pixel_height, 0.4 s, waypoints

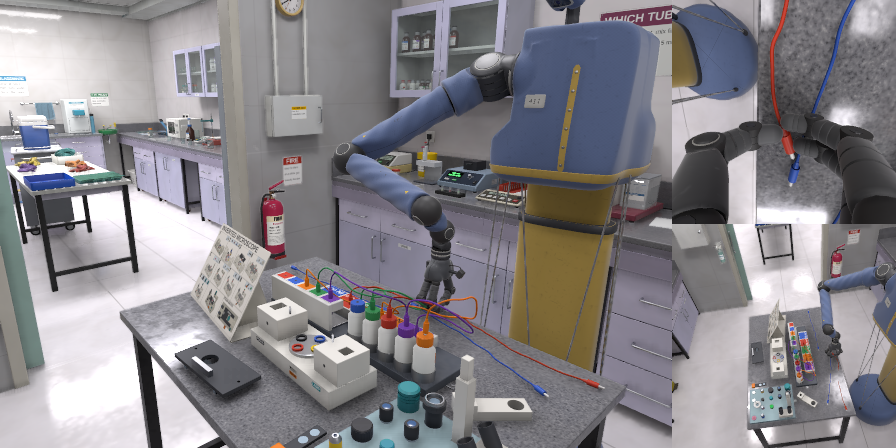R 326 674 1379, 0 100 0, -75 0 -66, 4, tips 0 -13 158, 15 5 160, -15 22 160. Base. Camera 690, 0 27 96, 100 1 0

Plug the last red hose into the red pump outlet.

R437304029500500500496t500503498i500497499m500499500 B500500500
